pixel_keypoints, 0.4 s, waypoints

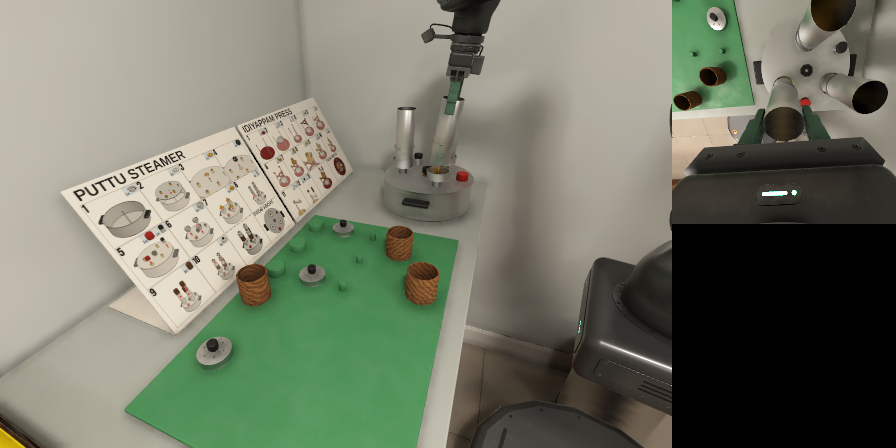R 279 -283 799, -5 84 54, 40 -48 78, 52. Base. Camera 468, -4 -86 -50

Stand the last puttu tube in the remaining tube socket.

R625244502612331507614323497 B500500500
